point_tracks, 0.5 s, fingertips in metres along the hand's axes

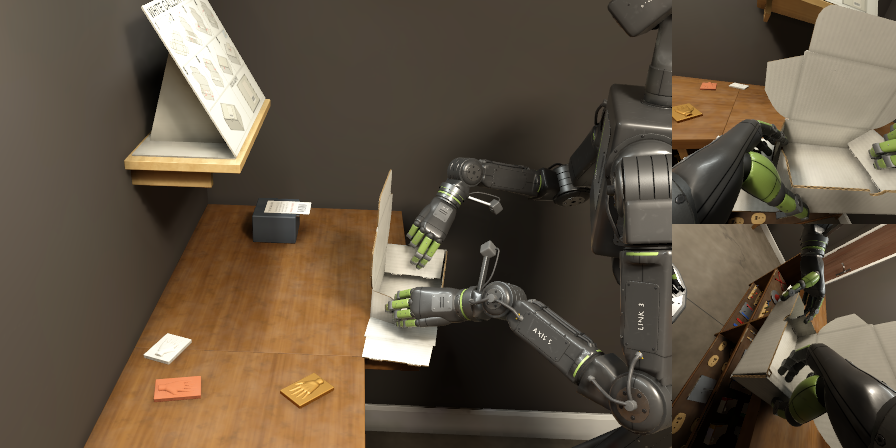R 193 76 1623, -45 75 50, -29 40 -87, 31, tips 14 26 123, 23 74 125, 6 70 124, -10 41 64, -21 39 58. L 166 167 1440, -17 28 95, 98 11 15, 90, tips 15 11 123, 24 -87 126, 2 -102 125, -12 -85 121, -27 -87 109. Base. Camera 1593, 3 -91 -42
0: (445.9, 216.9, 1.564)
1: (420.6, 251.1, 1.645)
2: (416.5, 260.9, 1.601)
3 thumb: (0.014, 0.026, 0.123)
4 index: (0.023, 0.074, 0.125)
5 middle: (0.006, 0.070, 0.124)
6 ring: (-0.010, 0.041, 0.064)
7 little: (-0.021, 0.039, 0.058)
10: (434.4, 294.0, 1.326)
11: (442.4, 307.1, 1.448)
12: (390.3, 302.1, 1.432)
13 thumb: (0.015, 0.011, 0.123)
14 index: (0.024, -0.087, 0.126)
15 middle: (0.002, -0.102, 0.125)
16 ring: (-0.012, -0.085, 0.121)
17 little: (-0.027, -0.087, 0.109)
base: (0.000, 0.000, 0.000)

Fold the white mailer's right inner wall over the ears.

0: (448.6, 227.7, 1.571)
1: (418.1, 259.3, 1.645)
2: (416.1, 265.3, 1.622)
3 thumb: (0.016, 0.037, 0.122)
4 index: (0.023, 0.068, 0.125)
5 middle: (0.006, 0.064, 0.124)
6 ring: (-0.010, 0.040, 0.059)
7 little: (-0.021, 0.040, 0.054)
10: (434.2, 295.5, 1.328)
11: (439.6, 307.9, 1.448)
12: (394.3, 304.3, 1.435)
13 thumb: (0.015, 0.009, 0.124)
14 index: (0.021, -0.088, 0.126)
15 middle: (0.004, -0.091, 0.126)
